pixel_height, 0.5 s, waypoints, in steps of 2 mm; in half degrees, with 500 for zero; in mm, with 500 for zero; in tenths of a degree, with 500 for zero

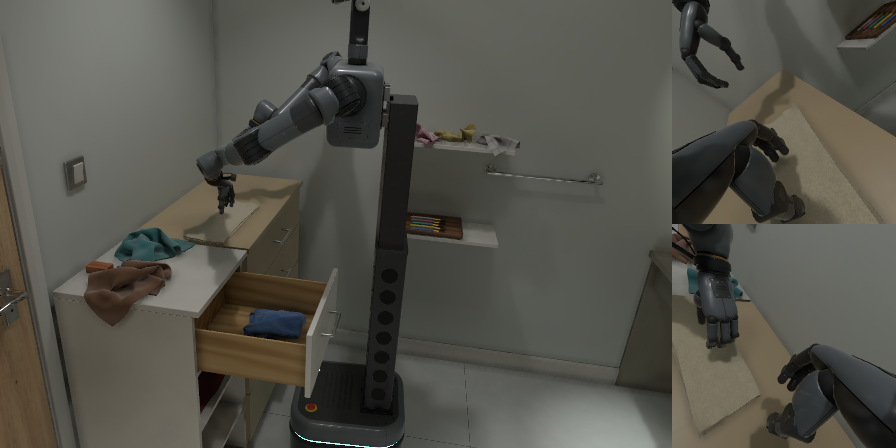R -348 598 2085, 5 100 1, -97 5 -25, 41, tips 17 18 124, 26 76 125, 6 76 125, -15 76 121. L -384 719 1867, -1 100 0, -16 0 -99, 60, tips 17 -8 124, 27 -85 124, 6 -85 124, -16 -85 121. Base. Camera 1735, 2 38 92, 100 -5 0

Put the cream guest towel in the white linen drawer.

R243158571500500500499t500500500i500500500r500500500 L224216487501506500501t500500500i500500500m500500500r500500500 B500500500
